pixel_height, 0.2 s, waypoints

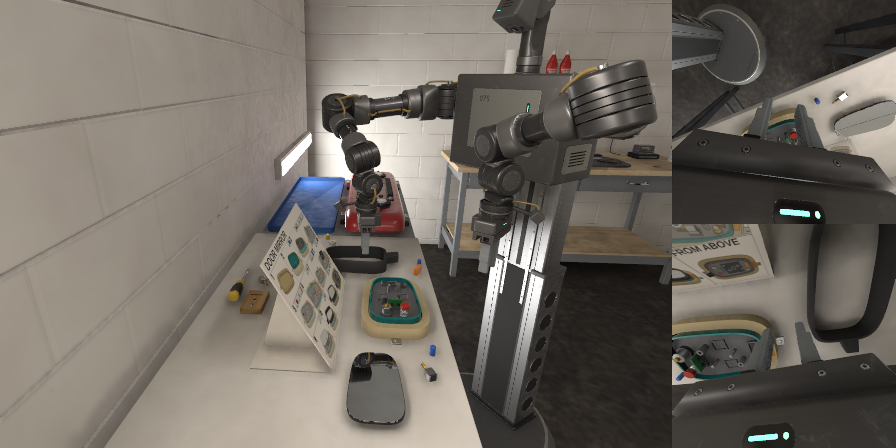R 92 505 1132, 0 100 -1, -1 1 100, 31. L 354 412 829, 0 100 -1, -66 -1 -75, 32. Base. Camera 625, 0 35 94, 100 0 0

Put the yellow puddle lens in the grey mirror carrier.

R355239118501481500500 L486263213 B500500500
